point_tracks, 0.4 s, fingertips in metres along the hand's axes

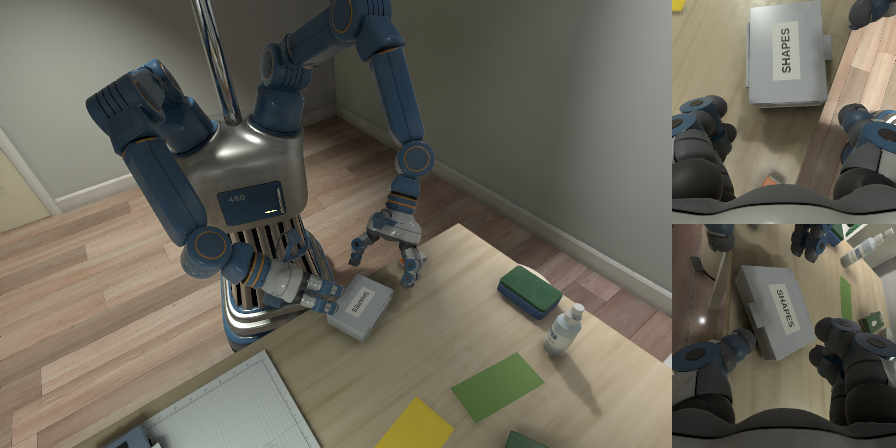R -23 126 671, 86 36 35, 36 4 -93, 50, tips 0 -37 116, 15 36 118, -15 36 118. L 93 85 732, -27 96 9, -84 -28 47, 96, tips 0 60 116, 15 -59 118, -15 -59 118. Camera 608, -6 -74 -67
0: (261.0, 271.1, 0.628)
1: (316.2, 287.8, 0.704)
2: (328.9, 296.2, 0.638)
3 thumb: (0.000, -0.037, 0.116)
4 index: (0.015, 0.036, 0.118)
5 middle: (-0.015, 0.036, 0.118)
10: (398.6, 207.9, 0.721)
11: (356.2, 256.3, 0.759)
12: (408.5, 275.9, 0.705)
13 thumb: (0.000, 0.060, 0.116)
14 index: (0.015, -0.059, 0.118)
15 middle: (-0.015, -0.059, 0.118)

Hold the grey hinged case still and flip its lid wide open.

0: (268.0, 275.1, 0.642)
1: (321.5, 291.0, 0.717)
2: (334.4, 299.5, 0.652)
10: (391.7, 220.9, 0.715)
11: (349.1, 269.0, 0.753)
12: (401.7, 289.9, 0.698)
13 thumb: (0.000, 0.061, 0.116)
14 index: (0.015, -0.059, 0.117)
15 middle: (-0.015, -0.059, 0.117)
